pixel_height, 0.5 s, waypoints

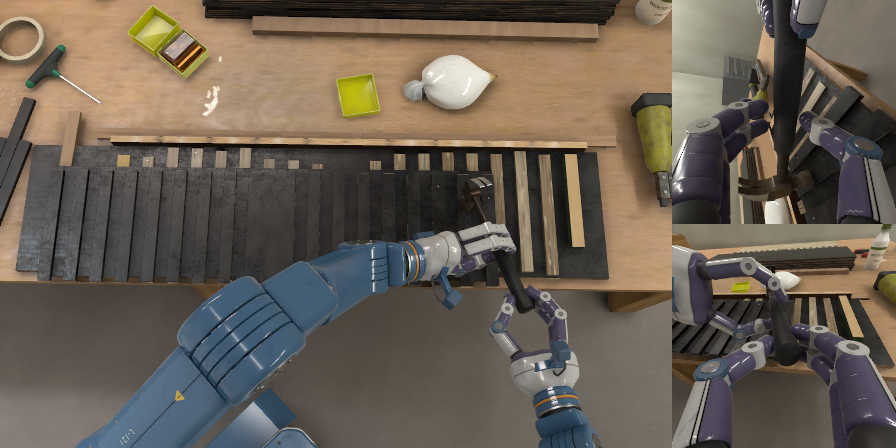R 278 1011 168, -14 34 93, 99 3 14, 13, tips 0 -16 144, 12 14 146, -12 13 147. L 249 1024 250, 90 39 20, -32 90 -29, 31, tips 0 24 145, 12 -23 146, -12 -23 146. Camera 1136, 0 96 27, 100 0 0

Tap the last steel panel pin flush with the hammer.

R520300125500500500487t500520491i500477489m500482492 L495249111499501504492t500496500i500504500m500505500
